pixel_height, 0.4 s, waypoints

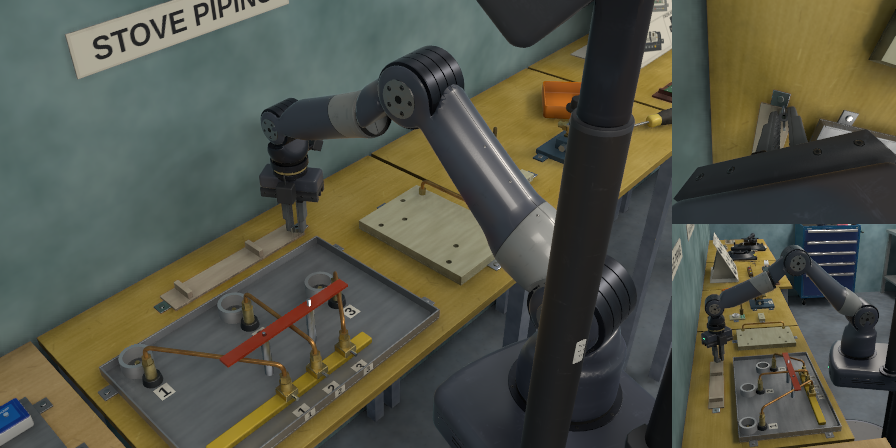R -118 825 1147, 0 100 0, 97 0 -25, 14. Base. Camera 842, -3 59 81, 100 5 0

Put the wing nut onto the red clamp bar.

R292188135500456500487 B500500500
